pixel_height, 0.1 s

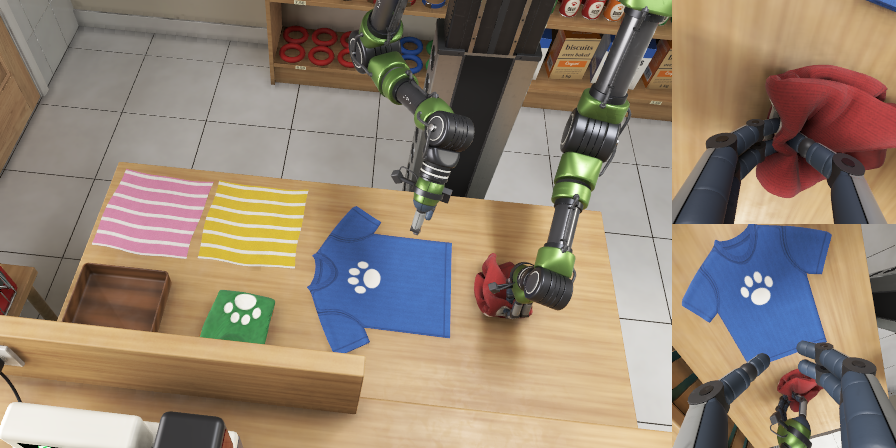R 229 1123 766, 0 100 1, 40 -1 92, 29, tips 0 -24 146, 12 22 147, -12 22 147. L 472 1328 661, 0 100 0, -7 0 100, 1, tips 0 9 143, 12 -11 146, -12 -8 145. Base. Camera 1356, 3 83 56, 100 -4 0

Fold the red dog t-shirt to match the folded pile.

R420220232500500500499t500500500i500500500m500500500 L510306028500500500514t500509502i500494501m500491502 B500500500
